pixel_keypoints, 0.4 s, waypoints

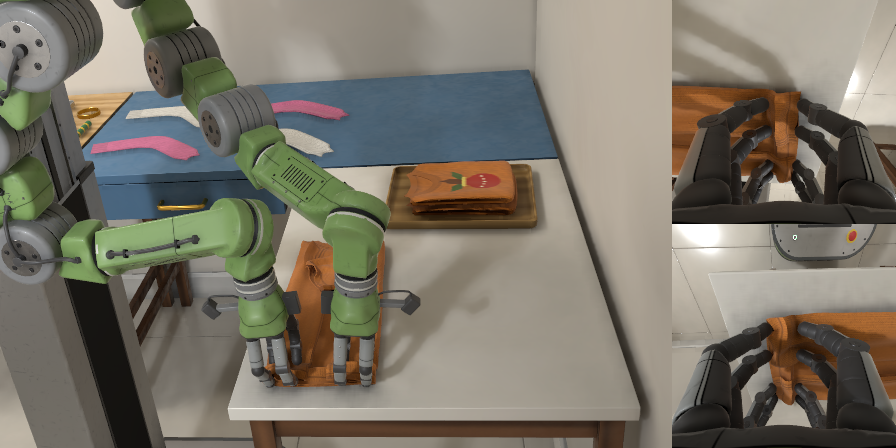R -81 218 1219, 20 85 49, 9 -52 85, 28, tips 18 -20 146, 18 23 146, -18 23 146, -18 -23 146. L 28 214 1205, 0 85 52, -9 52 -85, 30, tips 18 22 146, 18 -24 146, -18 -22 146, -18 22 146. Base. Camera 1562, -9 -87 -48

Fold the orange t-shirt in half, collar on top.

R428617505444724509448700500t500508500i500495501m500494501r500506501 L520614506518724509519698502t500493500i500505501m500508500r500492500 B500500500
